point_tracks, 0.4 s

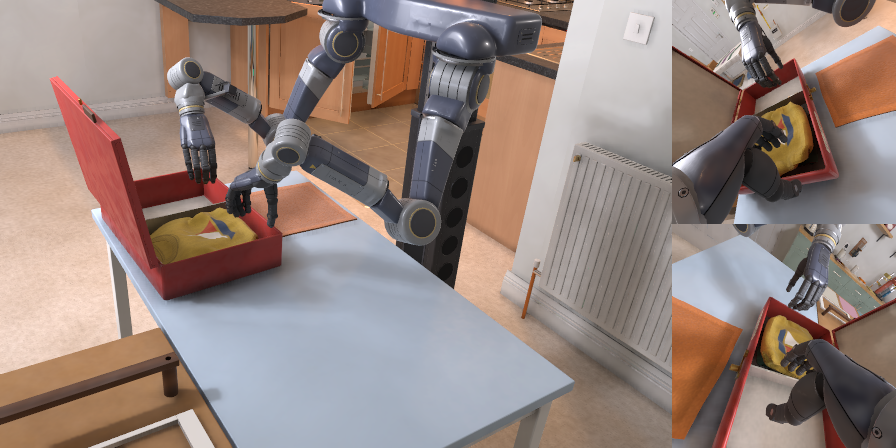R -313 -127 1539, -3 86 50, 35 48 -80, 61, tips 15 9 125, 21 84 125, 4 85 125, -13 85 121, -28 87 110. L -167 -20 1360, -4 86 51, 76 36 -54, 60, tips 15 -9 124, 21 -84 125, 4 -84 125, -12 -85 122, -27 -87 109. Base. Camera 776, 6 -88 -48
0: (202.2, 124.0, 1.478)
1: (203.1, 163.9, 1.571)
2: (209.3, 177.6, 1.506)
3: (0.015, 0.009, 0.125)
4: (0.021, 0.084, 0.125)
5: (0.004, 0.085, 0.125)
6: (-0.013, 0.085, 0.121)
7: (-0.028, 0.087, 0.110)
10: (255.5, 163.0, 1.298)
11: (270.2, 220.3, 1.338)
12: (244.3, 207.4, 1.381)
13: (0.015, -0.009, 0.124)
14: (0.021, -0.084, 0.125)
15: (0.004, -0.084, 0.125)
16: (-0.012, -0.085, 0.122)
17: (-0.027, -0.087, 0.109)
base: (0.000, 0.000, 0.000)

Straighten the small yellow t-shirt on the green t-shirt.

0: (211.6, 131.7, 1.483)
1: (206.7, 172.1, 1.570)
2: (220.2, 184.7, 1.513)
4: (0.021, 0.084, 0.126)
5: (0.004, 0.084, 0.125)
6: (-0.013, 0.084, 0.121)
10: (269.7, 175.5, 1.289)
11: (279.1, 235.0, 1.320)
12: (259.4, 219.1, 1.374)
13: (0.015, -0.010, 0.124)
17: (-0.027, -0.086, 0.109)
